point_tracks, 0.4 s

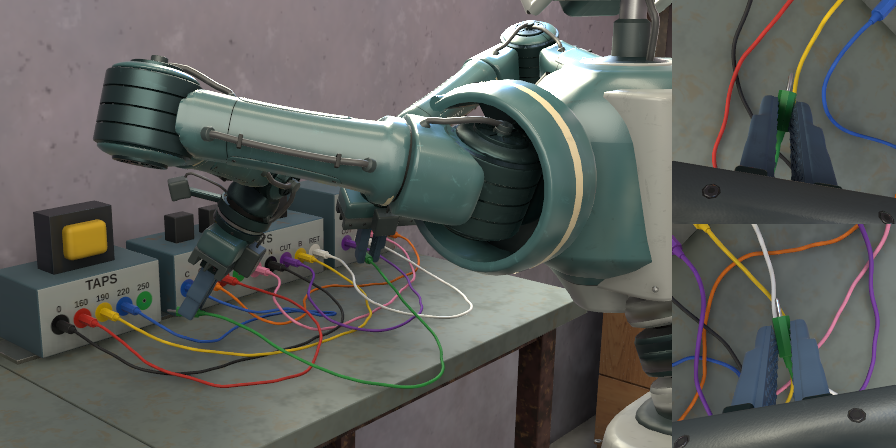R 48 44 1417, -14 73 67, 96 -6 27, 12. L -181 103 1184, -49 81 31, 21 -24 95, 11. Base. Camera 1253, 0 -97 -24
0: (380.3, 191.9, 1.337)
1: (356.6, 252.7, 1.413)
2: (376.5, 251.2, 1.421)
10: (235.0, 227.0, 1.147)
11: (195.5, 300.7, 1.199)
12: (186.9, 308.6, 1.169)
base: (0.000, 0.000, 0.000)

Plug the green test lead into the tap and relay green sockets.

0: (311.7, 193.7, 1.331)
1: (282.7, 256.6, 1.396)
2: (293.8, 254.6, 1.408)
10: (204.7, 218.1, 1.196)
11: (177.7, 286.2, 1.261)
12: (167.4, 290.0, 1.245)
